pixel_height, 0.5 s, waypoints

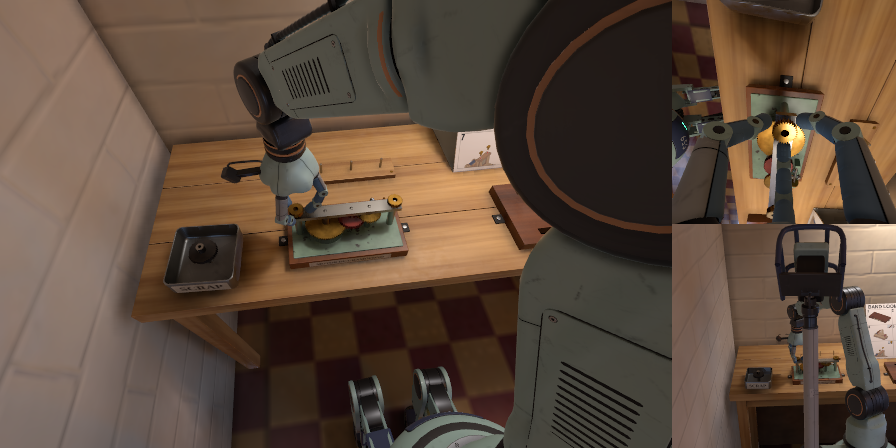R -76 462 342, -1 100 0, 29 0 96, 34, tips 0 -24 146, 21 12 147, -22 12 147. Base. Camera 575, 0 83 56, 100 0 0

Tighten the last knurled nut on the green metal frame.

R295208114501376500500t500500500i500500500m500500500 B500500500
